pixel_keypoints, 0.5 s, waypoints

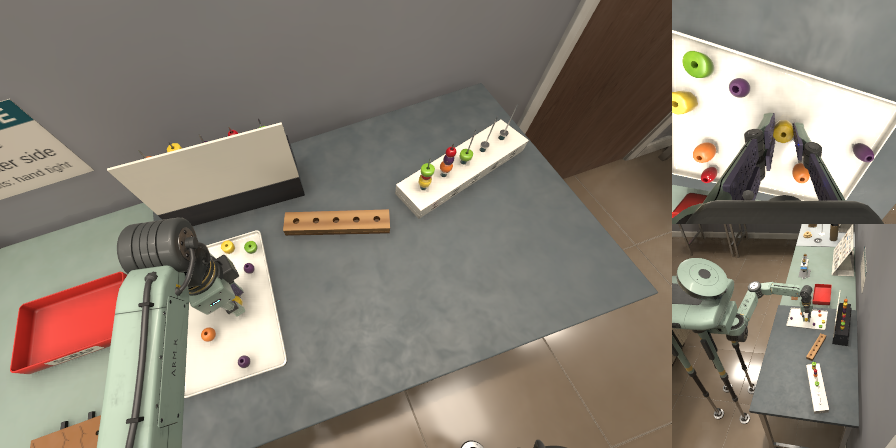R -193 146 629, 10 47 87, 54 71 -45, 23. Base. Camera 1486, -10 -47 -88

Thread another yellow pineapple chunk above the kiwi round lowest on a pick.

R391545461413571466421596469 B500500500
